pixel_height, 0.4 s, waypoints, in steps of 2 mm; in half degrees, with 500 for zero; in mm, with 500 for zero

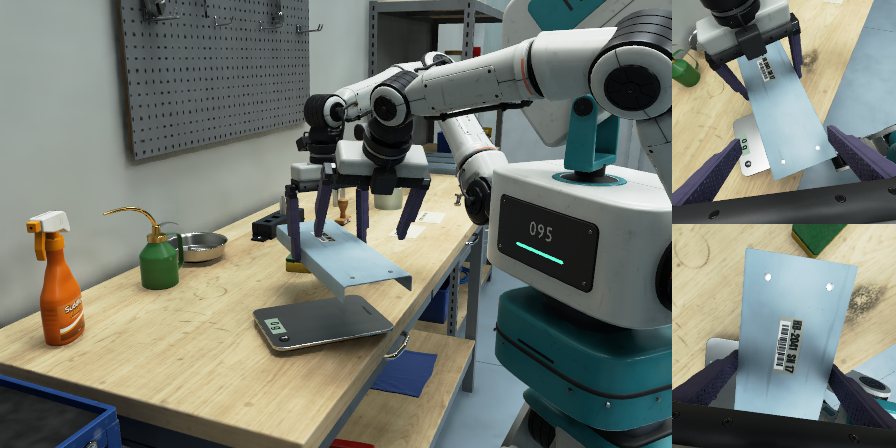R -12 355 1097, 3 100 -3, 92 -1 40, 125. L 40 272 943, -17 84 52, 98 9 18, 128. Camera 1372, 0 27 96, 100 0 0

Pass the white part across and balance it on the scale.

R326250510498505500490 L350238536508480504500
